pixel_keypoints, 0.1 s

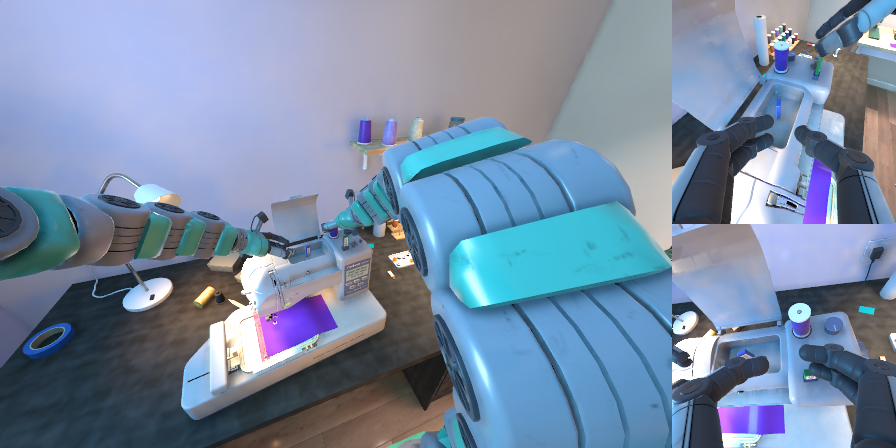R 3 17 711, -40 28 87, 90 -8 43, 34, tips 0 -23 130, 12 22 130, -12 34 137. L -146 71 664, 59 20 78, 68 39 -62, 22, tips 0 20 145, 12 -19 146, -12 -19 146. Camera 763, 0 -85 -53

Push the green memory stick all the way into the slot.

R525480468499500475512498470t500499500i500500500m500490495 L415526500455540496445528504t500500500i500500500m500500500
